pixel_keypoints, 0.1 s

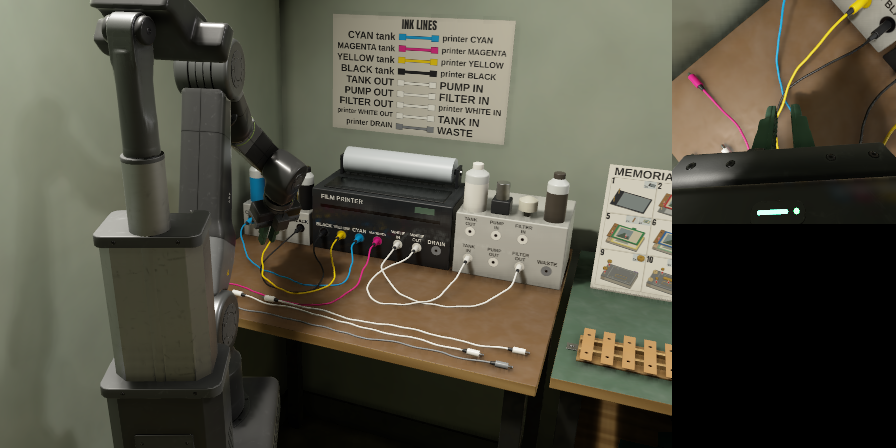R -166 33 1630, -26 65 72, 85 -20 49, 15. Camera 737, 0 -93 -37

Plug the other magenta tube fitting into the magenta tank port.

R425470498406524493418519496
